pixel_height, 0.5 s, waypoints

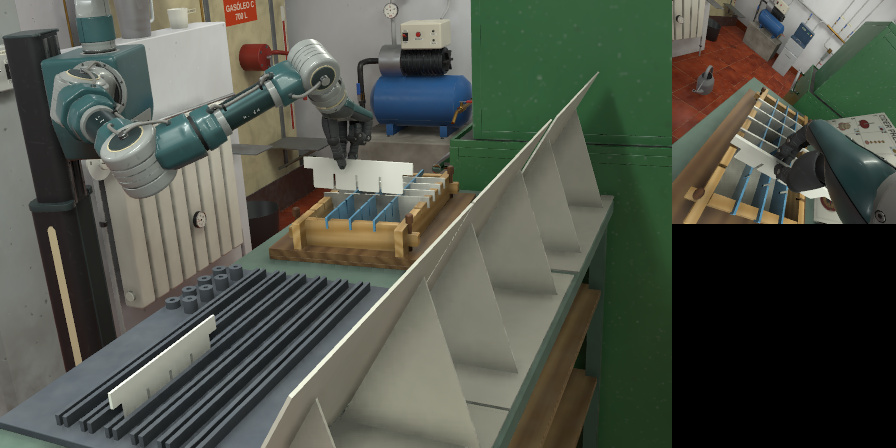R -13 379 1410, 1 100 4, 46 -4 88, 0, tips 15 40 124, 24 53 126, 7 54 125, -10 43 56, -22 42 51. Base. Camera 551, -2 34 94, 100 7 0

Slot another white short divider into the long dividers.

R352162158500489500500t501512496i498492497m499494497r500500500l501499501
